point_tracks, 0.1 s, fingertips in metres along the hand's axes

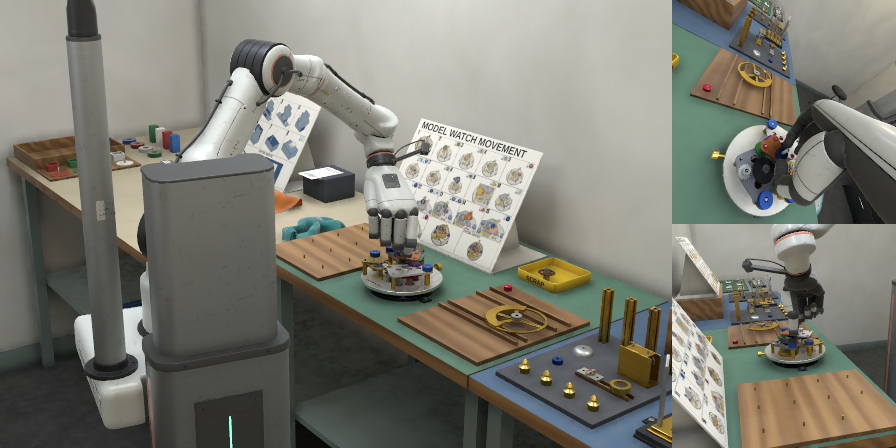R 139 67 2167, 0 94 33, 23 32 -92, 11, tips 24 43 155, 25 90 156, 9 61 105, -14 57 94, -30 55 85. Base. Camera 872, 0 -94 -34
0: (399.8, 201.4, 2.127)
1: (396.7, 251.0, 2.181)
2: (400.7, 256.0, 2.152)
3 thumb: (0.024, 0.043, 0.155)
4 index: (0.025, 0.090, 0.156)
5 middle: (0.009, 0.061, 0.105)
6 ring: (-0.014, 0.057, 0.094)
7 little: (-0.030, 0.055, 0.085)
base: (0.000, 0.000, 0.000)

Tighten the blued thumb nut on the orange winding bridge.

0: (399.7, 201.4, 2.127)
1: (397.0, 251.4, 2.179)
2: (400.4, 255.7, 2.155)
3 thumb: (0.024, 0.048, 0.155)
4 index: (0.025, 0.085, 0.156)
5 middle: (0.009, 0.062, 0.105)
